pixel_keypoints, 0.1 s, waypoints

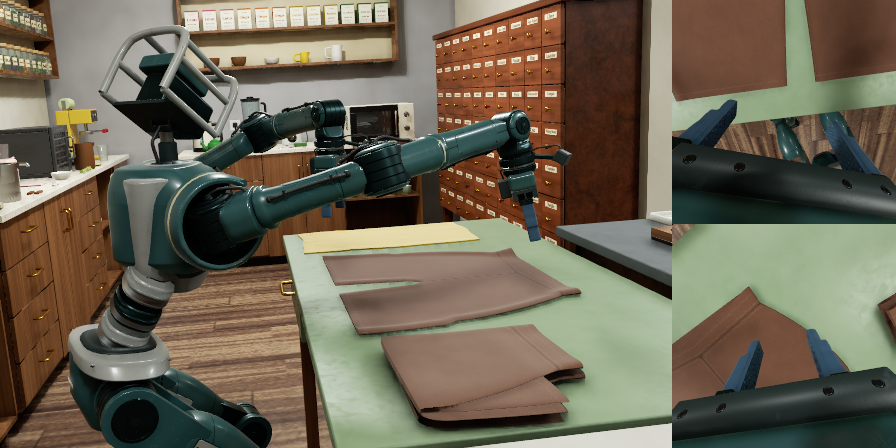R 387 14 1374, 26 96 13, -23 19 -95, 55. L -6 -38 1581, 5 98 19, -24 20 -95, 110. Base. Camera 1238, -6 -98 -18

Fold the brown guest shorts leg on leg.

R682420499694503500696514500 L494394500489481500503466500 B555524591
